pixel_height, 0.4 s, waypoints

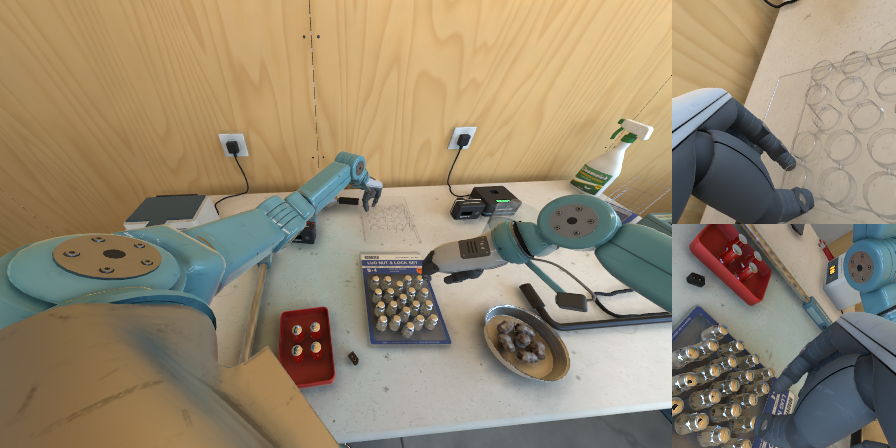R 206 385 255, 3 97 24, -99 0 15, 12, tips 15 28 124, 16 66 125, 6 43 74. L 123 498 629, 0 100 0, -70 1 -72, 11, tips 15 -29 124, 16 -65 126, 6 -45 63. Base. Head 45 43. Camera 533, 0 68 73, 100 0 0

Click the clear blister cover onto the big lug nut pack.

R438277148500500500501t500500500i500499500m500500499 L371198073500500500489t503470488i505533485m500500500 B500500500
